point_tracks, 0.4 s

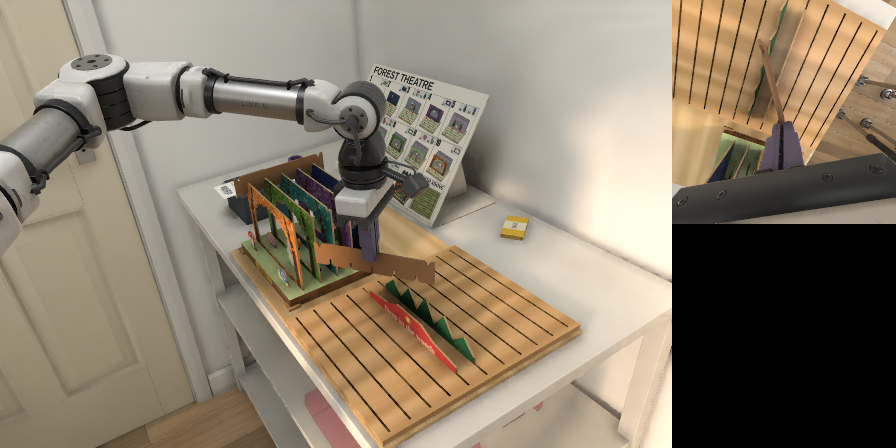R 53 43 785, 10 86 50, -42 49 -76, 2. Base. Camera 591, -9 -86 -50
0: (363.8, 180.5, 0.725)
1: (372.4, 247.1, 0.794)
2: (367.1, 254.9, 0.777)
base: (0.000, 0.000, 0.000)

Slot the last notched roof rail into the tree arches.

0: (351.3, 152.9, 0.730)
1: (358.3, 221.7, 0.799)
2: (357.1, 228.4, 0.781)
